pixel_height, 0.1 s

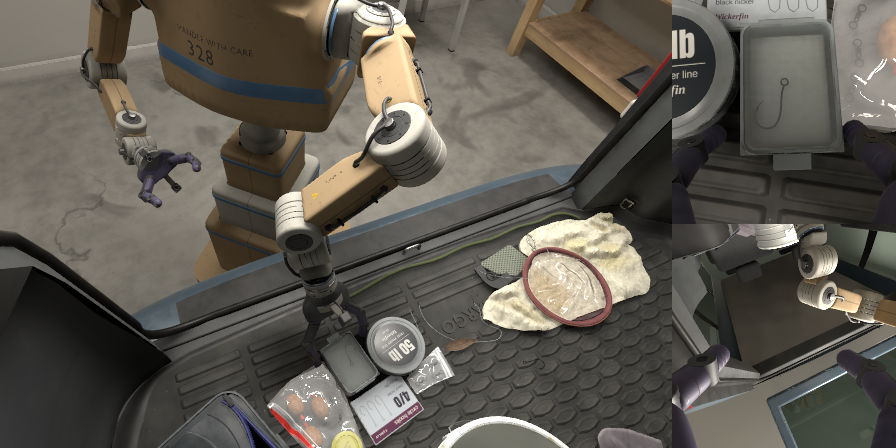R -280 632 528, 62 -34 -71, 66 -27 70, 85, tips 0 -51 146, 0 50 147. L 58 783 259, 28 86 -41, -83 0 -56, 92, tips 0 54 146, 0 -54 147. Camera 800, 5 82 57, 100 -6 0

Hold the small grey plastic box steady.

R175183167500500500501t500499500i500500500 L339344020500500500501t500500500i500500500
